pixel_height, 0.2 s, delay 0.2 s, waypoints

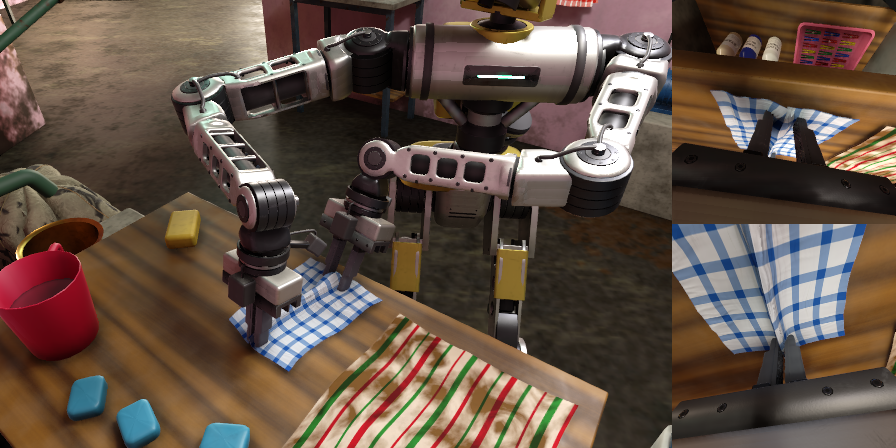R -123 532 448, -14 97 -17, 75 -1 -66, 5. L -8 530 563, -35 87 -35, 71 0 -70, 26. Camera 547, -1 60 80, 100 2 0

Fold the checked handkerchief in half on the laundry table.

R256336009501501500502 L335281012502500499541
